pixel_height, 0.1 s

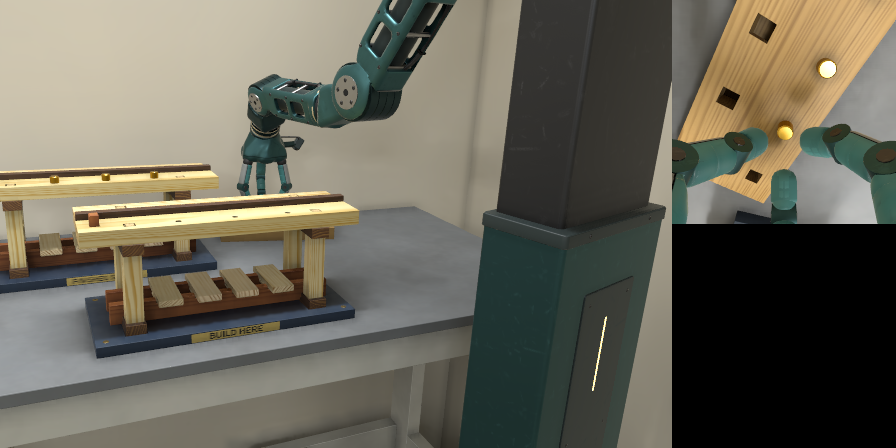R -138 350 1307, 0 100 0, 22 0 -98, 26, tips 0 -22 152, 19 11 153, -19 11 153. Base. Camera 425, 1 28 96, 100 -5 0

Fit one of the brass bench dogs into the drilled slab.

R262206067500500500501t500501501i500499500m500499500 B500500500
